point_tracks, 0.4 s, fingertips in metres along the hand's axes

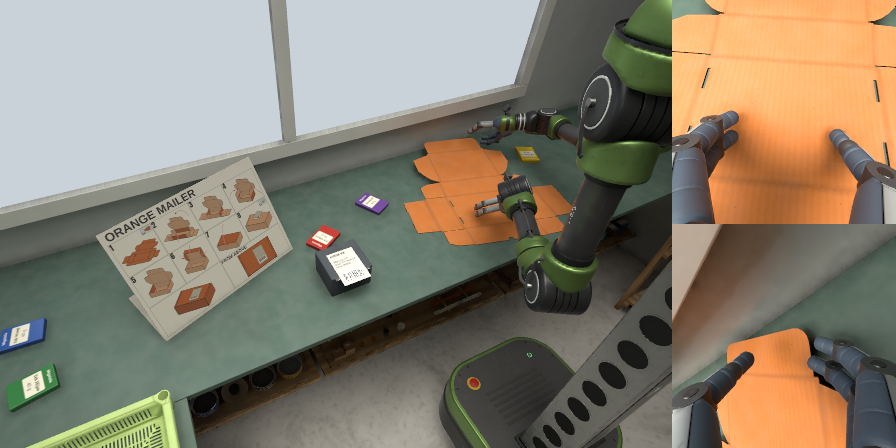R 547 -339 1548, -59 18 79, 80 29 53, 61, tips 0 -42 145, 12 41 146, -12 33 146. L 517 -48 1316, -16 20 97, 98 -9 18, 100, tips 0 60 146, 12 -57 147, -12 -58 146. Base. Camera 1685, 0 -73 -68
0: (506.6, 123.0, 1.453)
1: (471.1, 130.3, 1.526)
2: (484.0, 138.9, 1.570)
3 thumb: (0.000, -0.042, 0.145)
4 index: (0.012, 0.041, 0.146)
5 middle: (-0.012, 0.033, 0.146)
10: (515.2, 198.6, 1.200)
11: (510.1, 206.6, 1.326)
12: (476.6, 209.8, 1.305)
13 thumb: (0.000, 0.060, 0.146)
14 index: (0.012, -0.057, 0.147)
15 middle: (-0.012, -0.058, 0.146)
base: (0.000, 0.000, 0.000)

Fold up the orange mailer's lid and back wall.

0: (502.7, 123.8, 1.469)
1: (468.3, 137.8, 1.530)
2: (481.4, 143.2, 1.581)
5 middle: (-0.012, 0.041, 0.147)
10: (513.2, 203.0, 1.210)
11: (506.7, 212.0, 1.335)
12: (477.4, 213.9, 1.317)
13 thumb: (0.000, 0.056, 0.147)
15 middle: (-0.012, -0.039, 0.148)
